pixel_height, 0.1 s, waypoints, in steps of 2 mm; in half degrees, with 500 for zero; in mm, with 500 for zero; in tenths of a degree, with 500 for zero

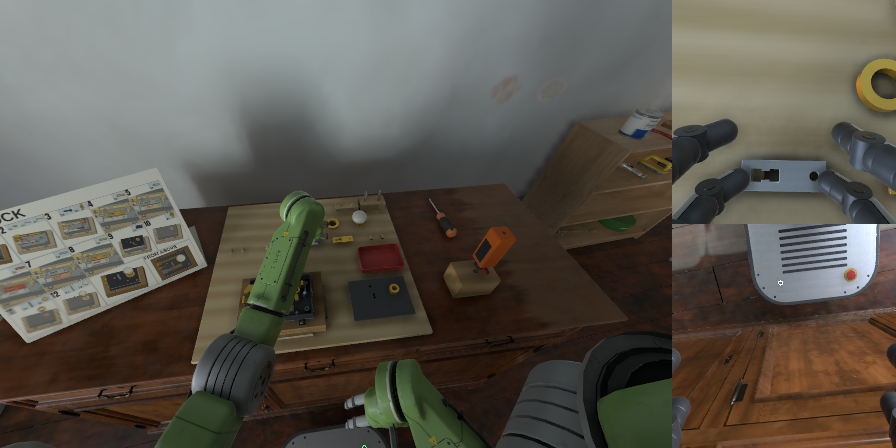R 101 715 83, 0 100 0, -100 0 -3, 126, tips 18 -74 147, 18 74 147, -18 74 147, -18 -74 147. L -88 604 518, -6 87 50, 99 0 12, 59, tips 18 37 147, 18 -37 146, -18 -31 148, -18 32 148. Base. Camera 1600, 0 73 68, 100 0 0

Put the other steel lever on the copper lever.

R380413443500499499500 L306233500500500499499t500500500i500500500m500510498r500491498
